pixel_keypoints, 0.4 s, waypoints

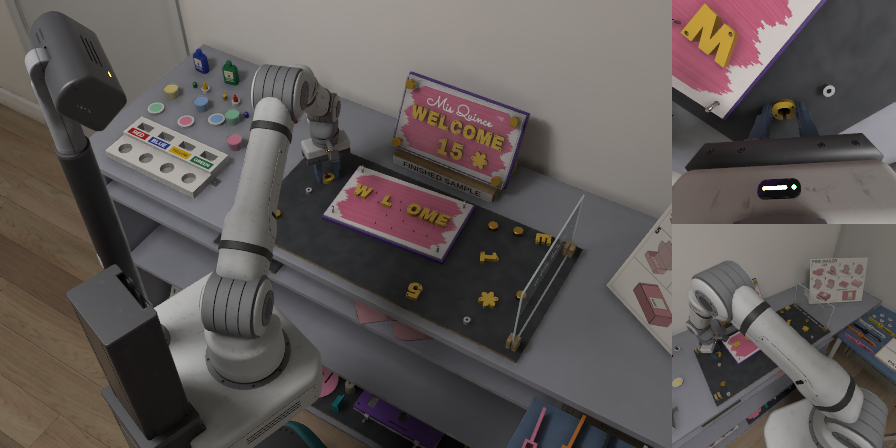R -21 -123 2080, 4 67 74, -94 29 -20, 33. Base. Camera 1487, -5 -67 -74

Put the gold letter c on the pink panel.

R488370496500419496483426497 B500500500
